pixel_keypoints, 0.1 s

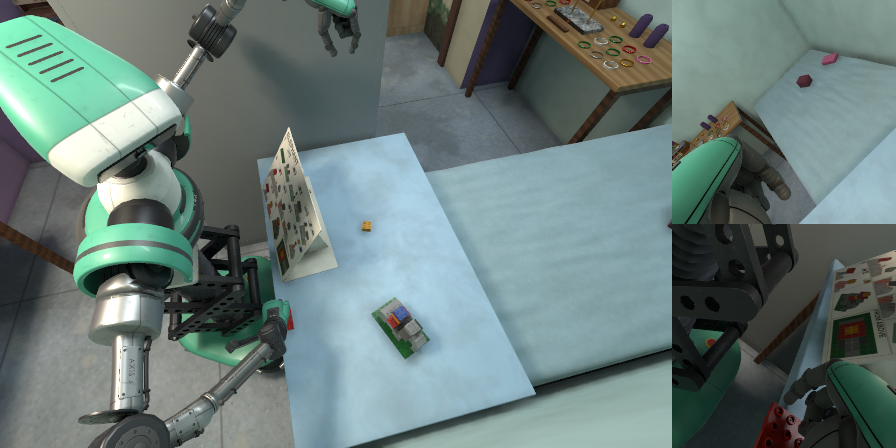R -184 295 955, 2 52 85, -23 -83 52, 48, tips 15 4 124, 15 90 125, 6 43 74, -10 40 66, -22 40 60. L 15 -399 715, 14 50 85, -99 10 10, 14, tips 15 -27 124, 15 -67 125, 7 -43 74, -10 -40 66, -21 -39 60. Base. Camera 1697, -3 -53 -85

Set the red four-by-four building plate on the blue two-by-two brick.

R429628505440663502436626506t500500500i500500500m500500500r500500499l500500500 L498151500500240500512237501t500500500i500500500m500500500r500500499l500500500 B500500500
